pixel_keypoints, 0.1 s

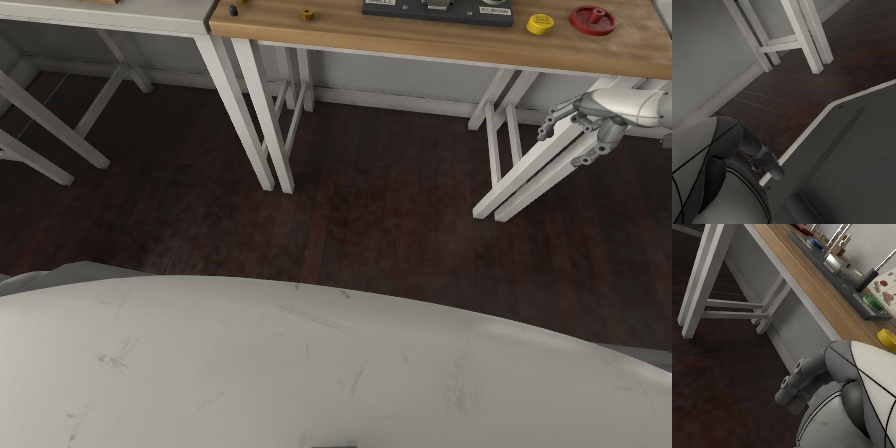R 434 -148 536, 0 41 91, -45 -81 37, 58, tips 13 14 134, 25 88 136, 7 88 135, -11 44 71. L -70 313 812, 13 42 90, -55 79 -28, 50, tips 11 -6 134, 16 -95 136, 7 -47 80, -11 -43 71. Base. Head 9 66. Camera 1183, 0 -41 -91

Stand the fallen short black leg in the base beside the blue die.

R781306500740408498708361502t500499500i500500500m500501500r500500499 L464648505470672501480642502t499500500i500500500m500500499r500500500 B500500500
